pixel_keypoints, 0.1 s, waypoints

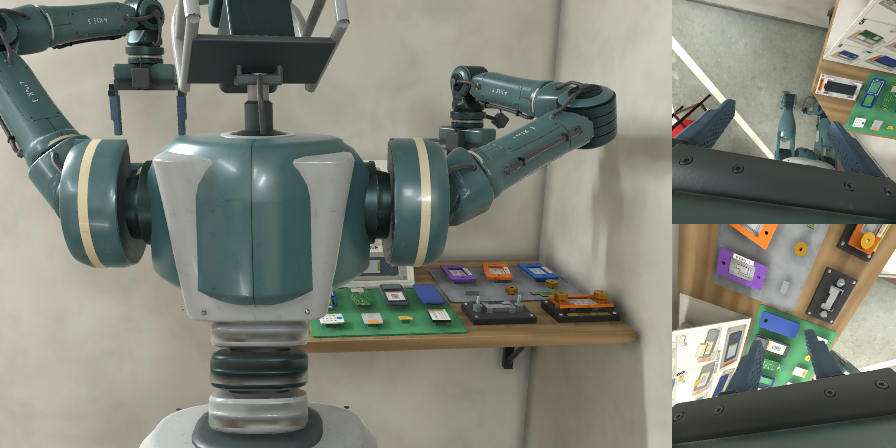R 259 -75 1267, -1 97 24, 63 19 -75, 48. L -357 -183 1195, -1 97 24, 100 0 4, 110. Base. Camera 1312, 1 -97 -23

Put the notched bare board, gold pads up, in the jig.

R693445536681522540697534531 L310261500 B500500500
